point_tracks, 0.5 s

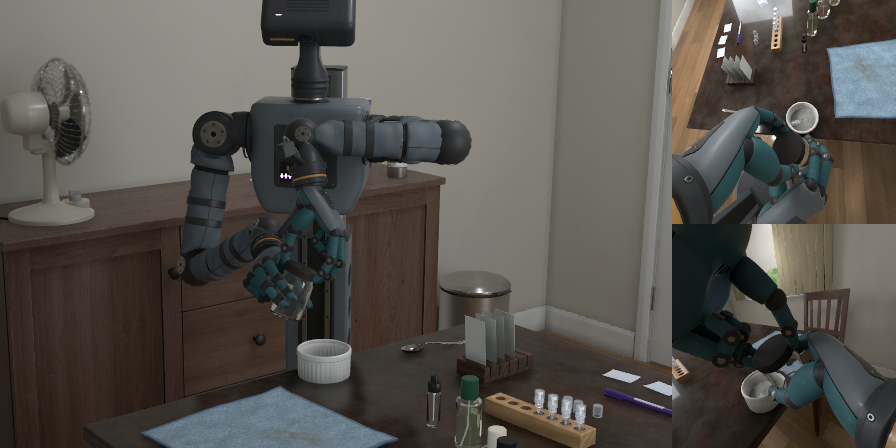R -67 129 1797, 53 71 -45, -51 -15 -84, 41, tips 17 17 124, 24 72 125, 7 75 125, -10 44 56, -22 42 51. L -56 72 1798, -43 90 10, -86 -44 27, 50, tips 14 -15 124, 24 -79 125, 7 -80 125, -10 -43 55, -22 -41 51. Camera 641, 1 -97 -23
0: (259.0, 247.9, 1.851)
1: (304.6, 301.2, 1.823)
2: (284.7, 297.9, 1.771)
3: (0.017, 0.017, 0.124)
4: (0.024, 0.072, 0.125)
5: (0.007, 0.075, 0.125)
6: (-0.010, 0.044, 0.056)
7: (-0.022, 0.042, 0.051)
10: (332.4, 201.6, 1.786)
11: (284.2, 256.5, 1.807)
12: (319.5, 275.3, 1.788)
13: (0.014, -0.015, 0.124)
14: (0.024, -0.079, 0.125)
15: (0.007, -0.080, 0.125)
16: (-0.010, -0.043, 0.055)
17: (-0.022, -0.041, 0.051)

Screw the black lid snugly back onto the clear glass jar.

0: (258.8, 247.3, 1.852)
1: (302.0, 300.2, 1.816)
2: (287.0, 297.6, 1.778)
3: (0.016, 0.052, 0.113)
4: (0.023, 0.059, 0.122)
5: (0.006, 0.058, 0.117)
6: (-0.010, 0.043, 0.056)
7: (-0.021, 0.041, 0.051)
10: (331.3, 202.3, 1.787)
11: (287.7, 259.5, 1.807)
12: (315.5, 274.0, 1.793)
13: (0.019, -0.053, 0.113)
14: (0.022, -0.059, 0.121)
15: (0.006, -0.061, 0.120)
16: (-0.010, -0.043, 0.056)
17: (-0.021, -0.041, 0.052)
